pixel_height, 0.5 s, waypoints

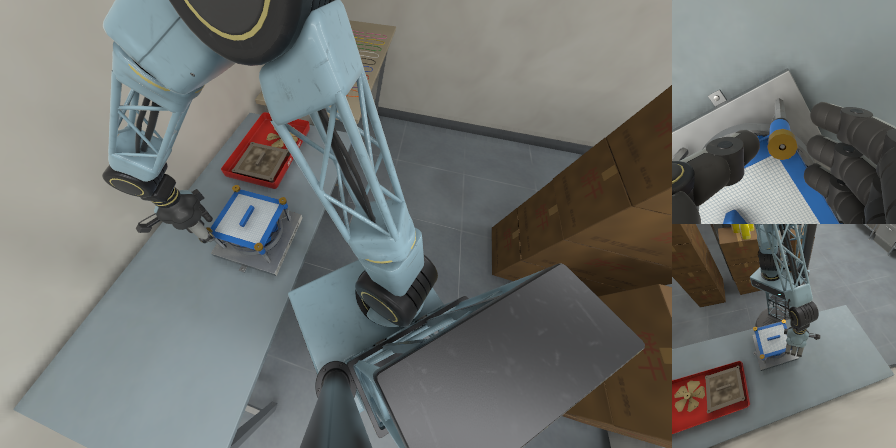R -420 628 334, -3 100 4, -67 -5 74, 40, tips 0 -33 176, 30 30 178, 0 30 178, -30 30 178. Camera 805, 0 87 49, 100 0 0

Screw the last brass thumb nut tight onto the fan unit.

R203228178499500500499t500501500i500500500m500501500r500500500
